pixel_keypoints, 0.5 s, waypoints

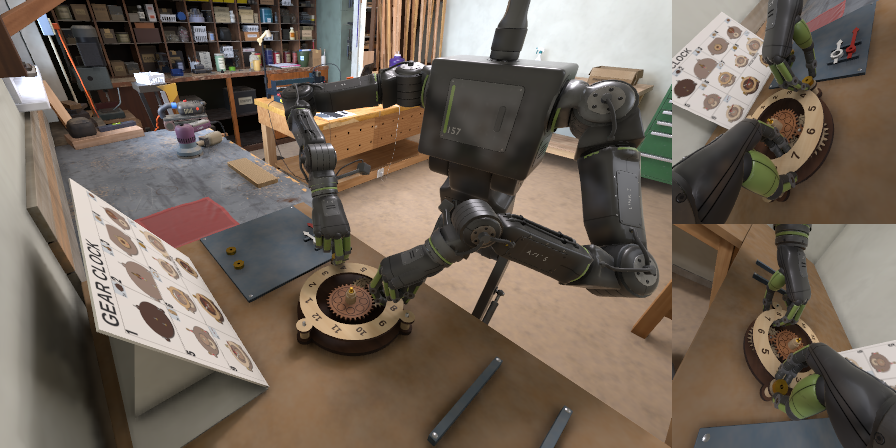R 3 71 725, -2 84 55, 27 53 -80, 17, tips 14 31 124, 24 62 125, 7 63 125, -10 42 56, -22 42 51. L 119 149 633, -4 84 54, 100 6 -2, 26, tips 15 -27 124, 23 -67 125, 6 -68 125, -10 -43 56, -22 -42 51. Base. Camera 1362, 2 -84 -54

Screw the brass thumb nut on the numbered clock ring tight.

R501478499503541490498548509t503516495i499492498m500492497r500500500l500500500 L566538500564609500550607500t502484496i499509498m500508498r500500500l500500500 B500500500
